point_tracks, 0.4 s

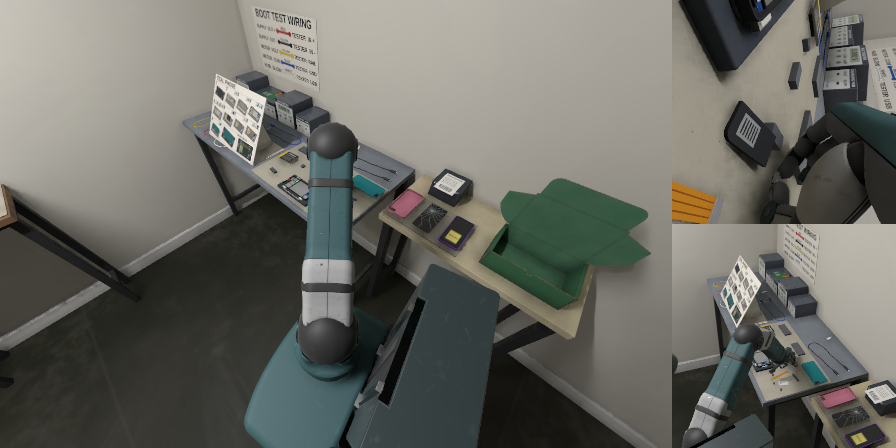R 21 -188 1049, 47 19 86, -59 -66 47, 1, tips 17 34 107, 19 56 108, 6 44 71. Base. Head -59 50. Camera 1540, 0 -64 -77
0: (326.1, 170.2, 0.946)
1: (341.3, 181.8, 1.044)
2: (338.4, 179.1, 1.054)
3: (0.017, 0.034, 0.107)
4: (0.019, 0.056, 0.108)
5: (0.006, 0.044, 0.071)
base: (0.000, 0.000, 0.000)
head: (-1.035, 0.874)

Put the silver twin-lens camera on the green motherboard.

0: (318.7, 166.1, 0.963)
1: (333.8, 177.4, 1.063)
2: (331.0, 175.0, 1.073)
3: (0.018, 0.035, 0.106)
4: (0.019, 0.054, 0.108)
head: (-1.033, 0.875)
